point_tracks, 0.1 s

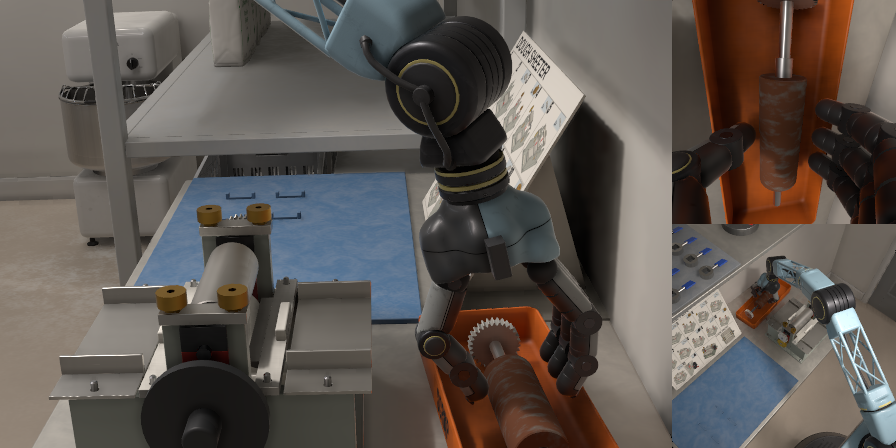R 163 130 880, 26 90 34, 96 -26 -5, 55, tips 0 -40 176, 30 38 178, 0 38 178, -30 38 178. Camera 503, -4 -94 -35
0: (487.9, 248.5, 0.838)
1: (474.8, 376.8, 0.882)
2: (555.2, 356.2, 0.878)
3: (0.000, -0.040, 0.176)
4: (0.030, 0.038, 0.178)
5: (0.000, 0.038, 0.178)
6: (-0.030, 0.038, 0.178)

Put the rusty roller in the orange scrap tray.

0: (471.8, 203.1, 0.824)
1: (453.4, 337.1, 0.868)
2: (545.9, 313.4, 0.864)
3: (0.000, -0.047, 0.176)
4: (0.030, 0.045, 0.178)
5: (0.000, 0.045, 0.178)
6: (-0.030, 0.045, 0.178)
